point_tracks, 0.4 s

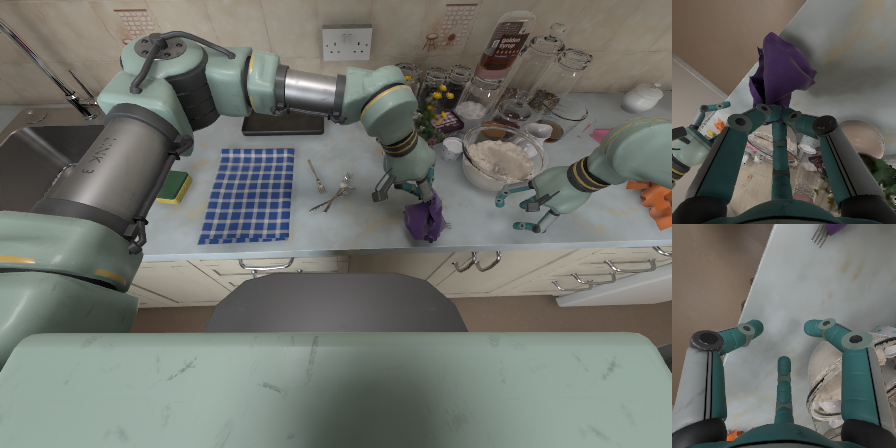R 423 -32 581, -11 33 94, 1 -94 33, 54, tips 0 -35 147, 30 17 147, -30 18 147. L 186 -72 539, 49 44 75, -85 7 51, 1, tips 0 4 146, 9 -5 147, -5 -10 143. Base. Head 0 60. Camera 1483, 0 -50 -87
0: (564.7, 185.4, 0.469)
1: (518.6, 224.3, 0.569)
2: (511.2, 195.4, 0.593)
3: (0.000, -0.035, 0.147)
4: (0.030, 0.017, 0.147)
5: (-0.030, 0.018, 0.147)
10: (404.9, 154.5, 0.448)
11: (415.2, 190.8, 0.544)
12: (425.2, 189.4, 0.533)
13: (0.000, 0.004, 0.146)
14: (0.009, -0.005, 0.147)
15: (-0.005, -0.010, 0.143)
base: (0.000, 0.000, 0.000)
head: (-0.002, 1.046)

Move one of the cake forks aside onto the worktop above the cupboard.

0: (536.0, 180.1, 0.484)
1: (495.0, 218.4, 0.585)
2: (489.1, 190.1, 0.609)
10: (383.4, 166.0, 0.479)
11: (386.2, 199.5, 0.587)
12: (414.1, 197.1, 0.555)
13: (0.000, -0.029, 0.120)
14: (-0.031, 0.018, 0.106)
15: (0.024, 0.014, 0.112)
